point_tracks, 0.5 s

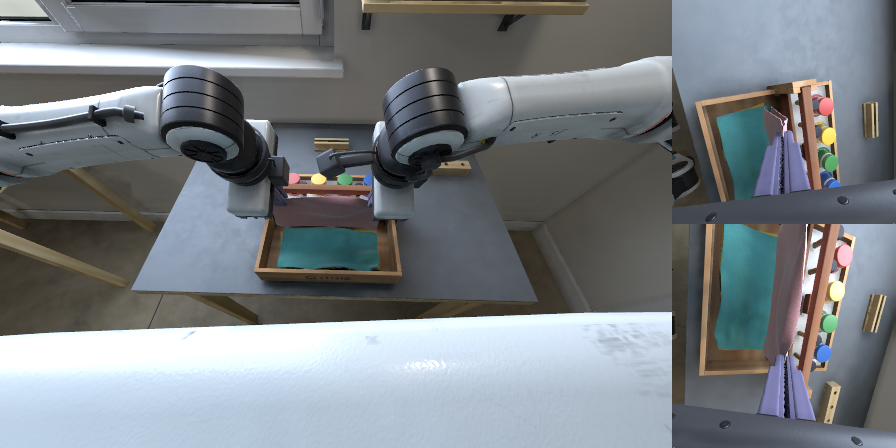R 78 -48 451, 1 16 99, 2 -99 16, 2. L -112 -51 453, 1 17 99, 3 -99 17, 2. Base. Head -2 58. Camera 541, 0 -53 -85
0: (386.7, 177.7, 0.332)
1: (373.7, 204.8, 0.449)
2: (373.6, 194.0, 0.453)
10: (258.9, 175.7, 0.335)
11: (279.8, 192.7, 0.455)
12: (279.1, 203.4, 0.451)
base: (0.000, 0.000, 0.000)
head: (-0.035, 1.014)

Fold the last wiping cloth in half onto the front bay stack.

0: (383.1, 190.6, 0.360)
1: (371.8, 205.2, 0.479)
2: (372.0, 194.2, 0.480)
10: (265.9, 188.3, 0.363)
11: (283.8, 192.3, 0.483)
12: (283.5, 203.3, 0.483)
